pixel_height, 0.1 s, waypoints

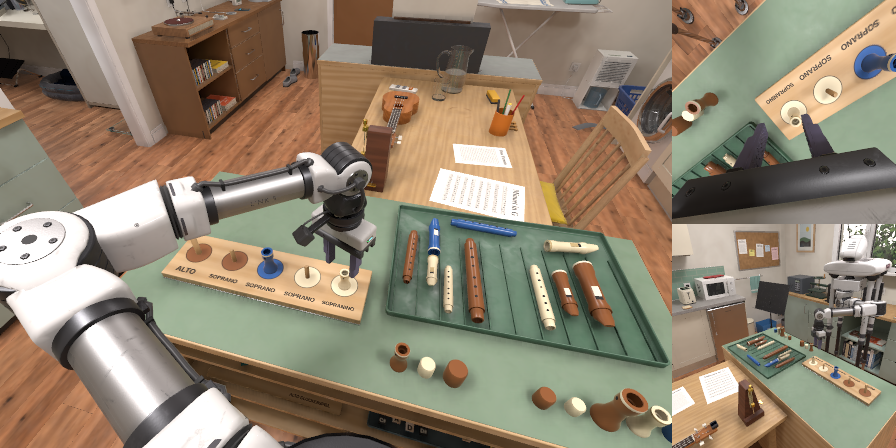R 12 506 420, -1 100 1, -79 -1 62, 48. Base. Camera 651, 0 69 73, 100 0 0

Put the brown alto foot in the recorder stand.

R391280150499534500500 B500500500
